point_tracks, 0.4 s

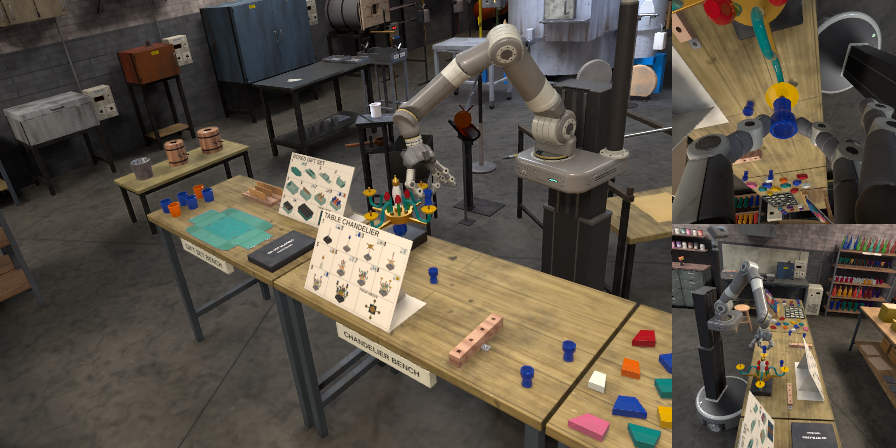R 333 -121 1951, 29 92 25, 88 -36 32, 25, tips 0 -26 175, 30 98 176, 0 23 178, -30 95 176. Base. Camera 1958, -14 -88 -46
0: (417.8, 158.5, 1.921)
1: (421.0, 192.0, 1.944)
2: (431.2, 187.7, 1.958)
3: (0.000, -0.026, 0.175)
4: (0.030, 0.098, 0.176)
5: (0.000, 0.023, 0.178)
6: (-0.030, 0.095, 0.176)
base: (0.000, 0.000, 0.000)

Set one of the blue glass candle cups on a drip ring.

0: (417.9, 161.0, 1.925)
1: (422.8, 193.7, 1.950)
2: (429.7, 190.8, 1.960)
3: (0.000, -0.009, 0.169)
4: (0.030, 0.098, 0.175)
5: (0.000, -0.006, 0.166)
6: (-0.030, 0.096, 0.176)
